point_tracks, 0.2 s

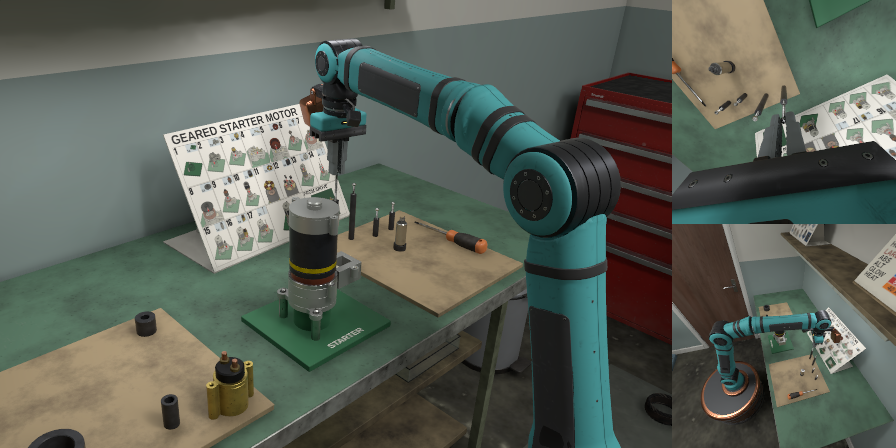R 1 -119 1296, -4 90 44, -84 21 -50, 8. Base. Camera 654, 4 -90 -44
0: (337.9, 112.0, 1.243)
1: (341.1, 165.9, 1.302)
2: (330.2, 168.1, 1.289)
base: (0.000, 0.000, 0.000)

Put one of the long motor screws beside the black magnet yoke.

0: (338.9, 89.2, 1.223)
1: (340.7, 145.3, 1.281)
2: (332.6, 146.8, 1.271)
